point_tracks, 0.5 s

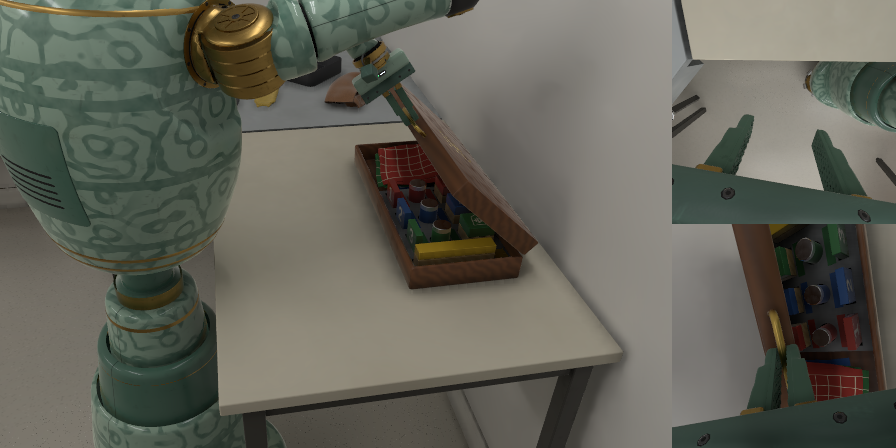R 144 -211 1213, 56 75 36, -83 53 18, 8. L -355 -300 1387, -1 82 57, -4 57 -82, 60. Base. Camera 1537, 1 -83 -56
0: (375.3, 64.6, 1.170)
1: (414.1, 111.7, 1.211)
2: (402.1, 119.7, 1.216)
10: (169.6, 36.4, 1.319)
11: (172.6, 96.6, 1.354)
12: (181.3, 82.8, 1.420)
base: (0.000, 0.000, 0.000)

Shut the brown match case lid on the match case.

0: (355.8, 86.0, 1.187)
1: (394.2, 132.0, 1.227)
2: (385.7, 137.9, 1.231)
10: (169.6, 36.5, 1.319)
11: (172.5, 96.6, 1.354)
12: (181.3, 82.8, 1.420)
base: (0.000, 0.000, 0.001)
